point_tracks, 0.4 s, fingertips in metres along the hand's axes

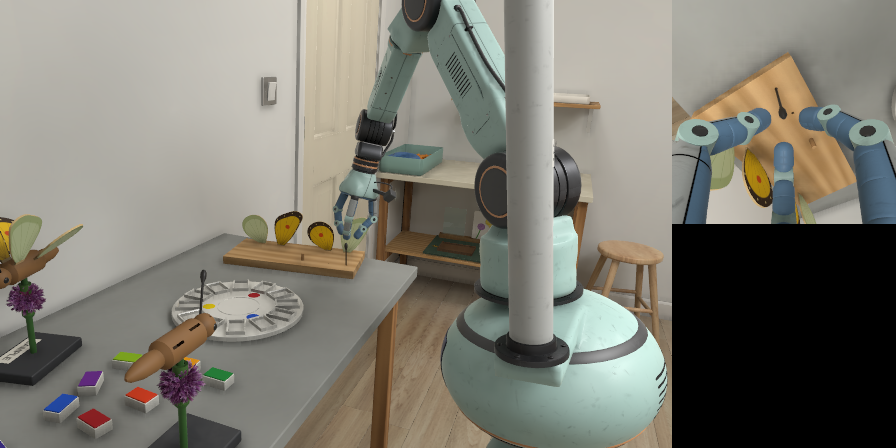R 32 19 1326, -22 95 22, -93 -14 -34, 28, tips 0 -21 147, 20 11 147, -19 11 147. Base. Camera 1299, 4 -96 -29
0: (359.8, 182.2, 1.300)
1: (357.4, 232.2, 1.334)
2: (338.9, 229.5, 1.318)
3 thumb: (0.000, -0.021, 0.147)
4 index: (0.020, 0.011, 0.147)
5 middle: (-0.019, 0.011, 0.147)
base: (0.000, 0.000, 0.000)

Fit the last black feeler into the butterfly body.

0: (357.0, 193.3, 1.306)
1: (351.4, 242.2, 1.338)
2: (339.6, 240.6, 1.328)
3 thumb: (0.000, -0.011, 0.147)
4 index: (0.012, 0.007, 0.147)
5 middle: (-0.011, 0.007, 0.147)
